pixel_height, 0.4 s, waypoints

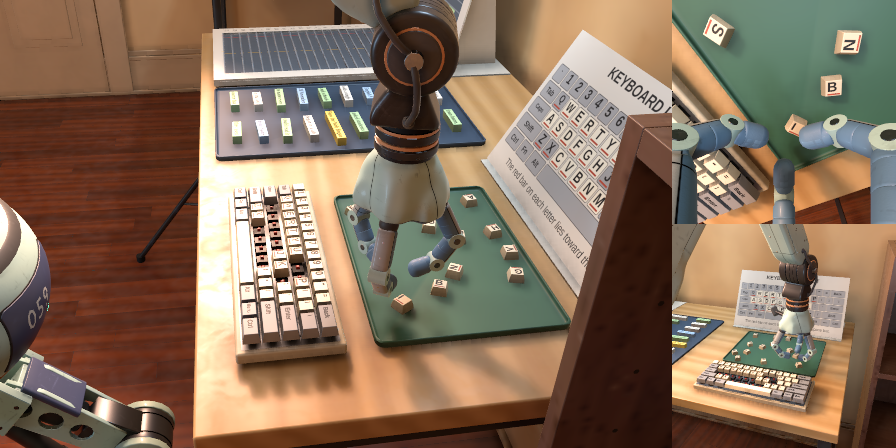R 68 439 569, -1 100 1, 63 1 -78, 28, tips 0 -22 133, 19 11 132, -19 11 132. Base. Camera 480, 1 55 84, 100 -1 0

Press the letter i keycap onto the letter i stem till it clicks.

R398289024499495499502t500499500i501500500m500500500 B500500500
